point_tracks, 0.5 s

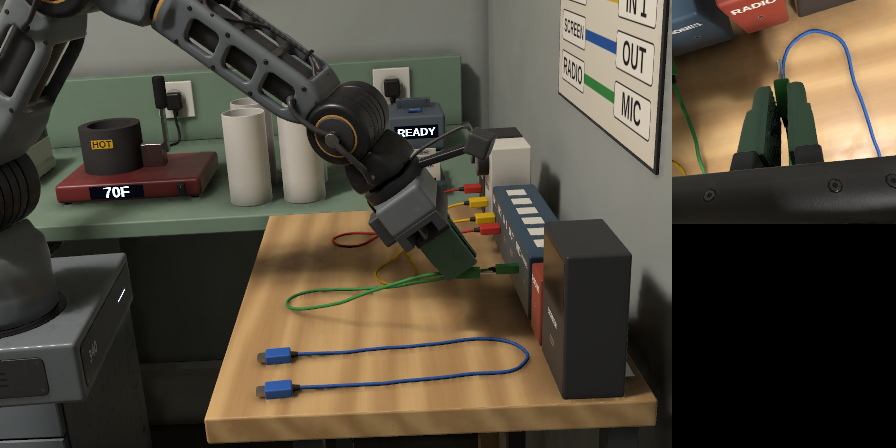R 130 39 899, 62 76 18, -13 33 -94, 10. Camera 442, -7 -94 -33
0: (387.5, 172.5, 0.877)
1: (455.0, 253.8, 0.913)
2: (455.1, 263.9, 0.885)

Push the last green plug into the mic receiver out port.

0: (404.0, 173.8, 0.870)
1: (470.9, 254.5, 0.907)
2: (473.2, 261.3, 0.888)
